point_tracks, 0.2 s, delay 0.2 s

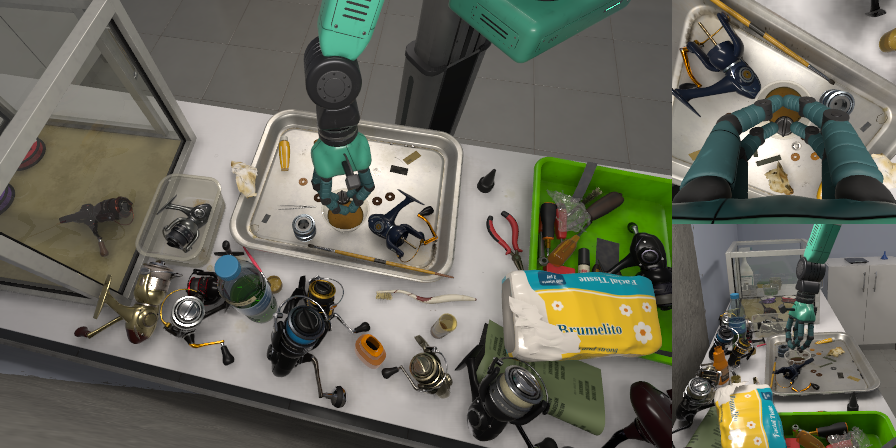R 17 -42 693, 9 62 78, -96 26 -9, 0, tips 18 -7 146, 18 6 146, -18 15 147, -18 -15 147. Camera 681, -3 -44 -90
0: (339.0, 148.6, 0.599)
1: (349.7, 198.3, 0.693)
2: (339.1, 201.1, 0.692)
3: (0.018, -0.007, 0.146)
4: (0.018, 0.006, 0.146)
5: (-0.018, 0.015, 0.147)
6: (-0.018, -0.015, 0.147)

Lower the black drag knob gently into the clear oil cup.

0: (339.7, 152.5, 0.605)
1: (350.2, 201.2, 0.699)
2: (339.8, 204.0, 0.698)
3: (0.018, -0.006, 0.145)
4: (0.018, 0.003, 0.144)
5: (-0.018, 0.010, 0.145)
6: (-0.018, -0.009, 0.145)
